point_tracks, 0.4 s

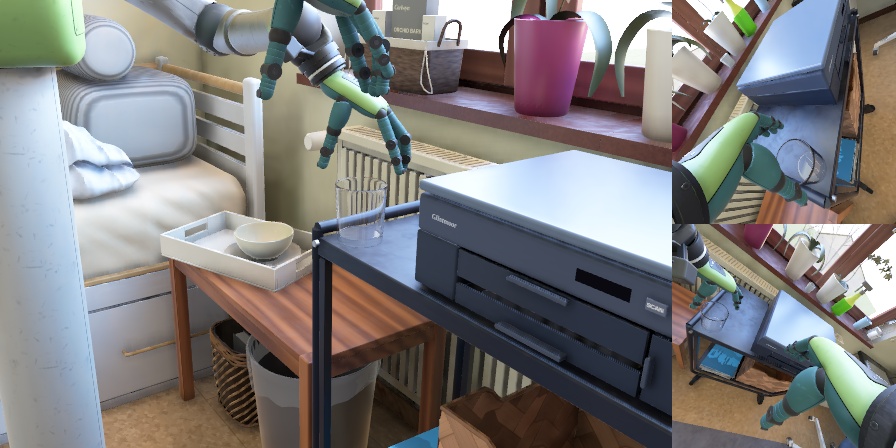R -17 -145 677, -1 94 34, 91 -13 40, 96, tips 15 -12 123, 21 106 124, 4 106 125, -13 107 122, -28 104 102. L 38 -91 971, -1 95 32, -97 -8 21, 96, tips 15 12 123, 21 -105 124, 4 -106 125, -13 -107 121, -28 -104 102. Camera 1130, 1 -94 -34
0: (318.8, -39.5, 0.636)
1: (265.7, 87.0, 0.654)
2: (367.9, 81.8, 0.700)
3: (0.015, -0.012, 0.123)
4: (0.021, 0.106, 0.124)
5: (0.004, 0.106, 0.125)
6: (-0.013, 0.107, 0.122)
7: (-0.028, 0.104, 0.102)
10: (362.5, 81.2, 0.933)
11: (323.0, 160.2, 0.984)
12: (399.0, 165.1, 0.959)
13: (0.015, 0.012, 0.123)
14: (0.021, -0.105, 0.124)
15: (0.004, -0.106, 0.125)
16: (-0.013, -0.107, 0.121)
17: (-0.028, -0.104, 0.102)

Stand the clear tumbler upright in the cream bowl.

0: (318.9, -39.2, 0.636)
1: (265.8, 87.3, 0.654)
2: (367.9, 82.0, 0.700)
10: (361.8, 113.9, 0.949)
11: (324.3, 189.6, 1.001)
12: (396.4, 195.2, 0.977)
13: (0.015, 0.006, 0.125)
14: (0.021, -0.099, 0.126)
15: (0.004, -0.103, 0.125)
16: (-0.013, -0.101, 0.121)
17: (-0.028, -0.101, 0.105)
